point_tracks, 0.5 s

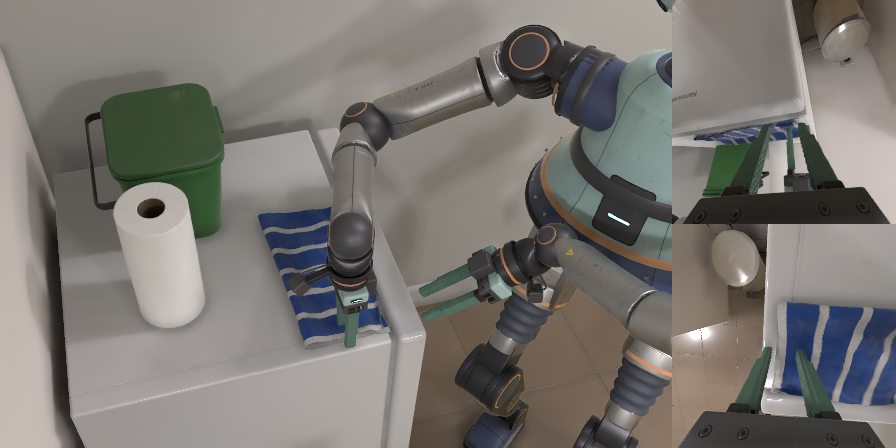R 17 173 1326, -2 69 73, -27 -70 65, 35. L 152 129 1330, -79 43 44, 3 74 -67, 40. Camera 1113, 1 -67 -74
0: (347.5, 282.2, 1.238)
1: (350.1, 342.0, 1.308)
2: (340.5, 315.4, 1.344)
10: (492.0, 272.6, 1.278)
11: (429.7, 316.7, 1.310)
12: (426.0, 287.3, 1.351)

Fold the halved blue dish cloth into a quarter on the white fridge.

0: (346.6, 282.2, 1.243)
1: (347.3, 335.7, 1.321)
2: (341.8, 320.6, 1.341)
10: (491.6, 272.8, 1.278)
11: (429.4, 316.9, 1.310)
12: (425.6, 287.5, 1.351)
